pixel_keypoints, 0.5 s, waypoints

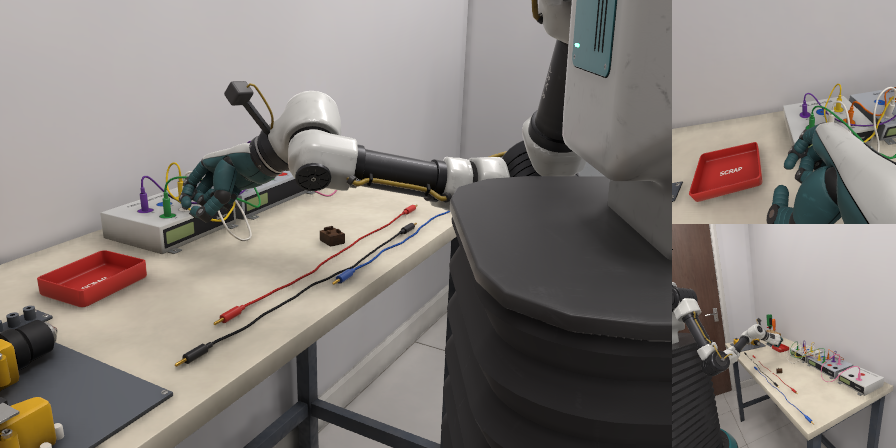R -208 -12 935, -59 81 -4, -50 -33 80, 10, tips 17 29 106, 18 65 108, 6 43 74, -10 41 66, -21 39 59. Base. Camera 390, -1 -94 -33

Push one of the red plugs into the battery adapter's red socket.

R422445418396580411379569410t500500500i500500500m500500500r500500500l500500500 B500500500
